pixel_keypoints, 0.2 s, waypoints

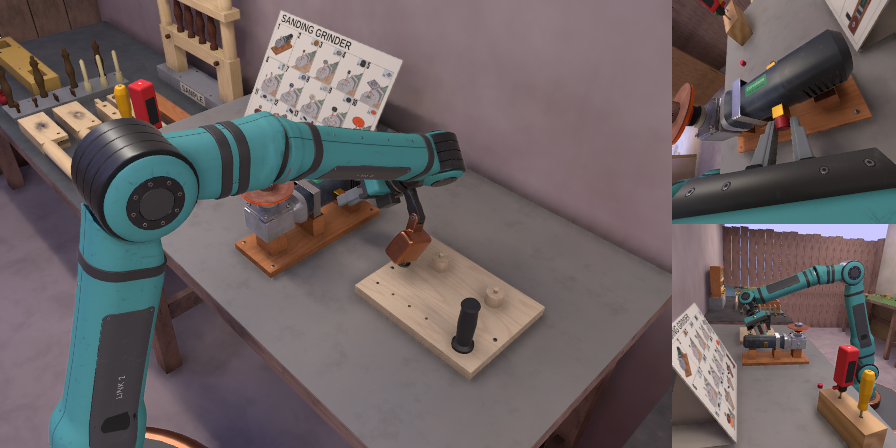R 24 -49 1204, -70 30 65, 67 -5 74, 19. Base. Camera 810, 0 -78 -63

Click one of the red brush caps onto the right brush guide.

R556433500506464503515463498 B500500500
